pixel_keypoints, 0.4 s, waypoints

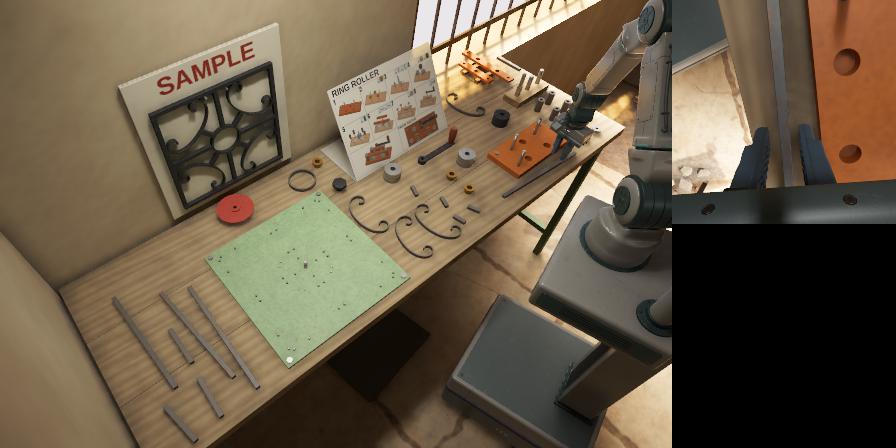R 713 -226 1536, -1 62 79, -57 -65 50, 24. Base. Camera 1134, 0 -61 -79

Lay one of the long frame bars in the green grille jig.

R720371500711420500700408500 B500500500
